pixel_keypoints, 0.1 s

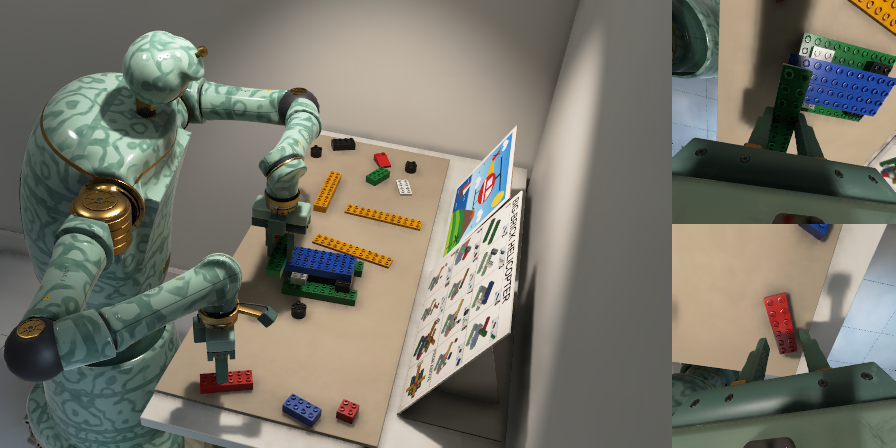R -207 255 1330, -6 80 60, 16 60 -78, 43. L -115 57 1530, -7 79 60, 98 17 -12, 30. Base. Camera 1084, 7 -80 -60

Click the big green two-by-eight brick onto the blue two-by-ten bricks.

R383638500 L466463513469533514459530511
